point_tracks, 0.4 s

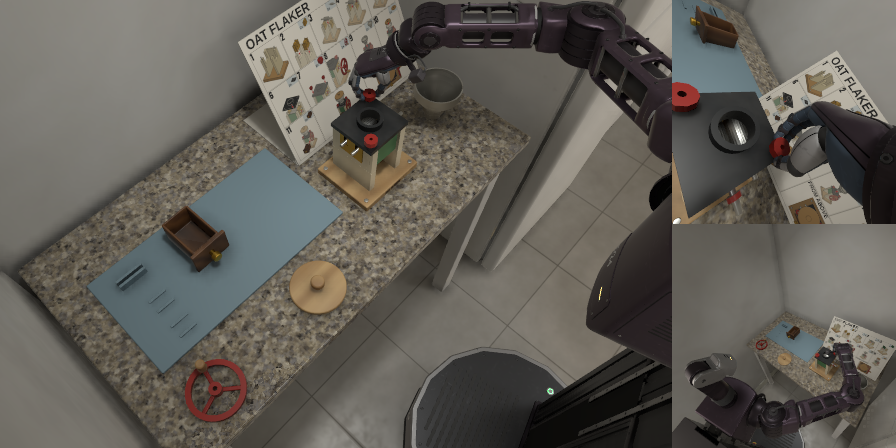R 67 -265 1103, 0 50 87, -98 -17 10, 17, tips 6 24 103, 21 52 105, 7 54 105, -8 35 47, -18 35 43. Base. Camera 1001, 0 -50 -87
0: (371.7, 47.3, 0.999)
1: (376.9, 94.5, 1.101)
2: (359.2, 91.8, 1.105)
3: (0.006, 0.024, 0.103)
4: (0.021, 0.052, 0.105)
5: (0.007, 0.054, 0.105)
6: (-0.008, 0.035, 0.047)
7: (-0.018, 0.035, 0.043)
base: (0.000, 0.000, 0.000)

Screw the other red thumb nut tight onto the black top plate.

0: (370.9, 47.2, 0.999)
1: (372.5, 95.3, 1.100)
2: (363.2, 91.2, 1.106)
3: (0.024, 0.053, 0.090)
4: (0.017, 0.039, 0.100)
5: (0.005, 0.039, 0.098)
6: (-0.008, 0.036, 0.047)
base: (0.000, 0.000, -0.001)
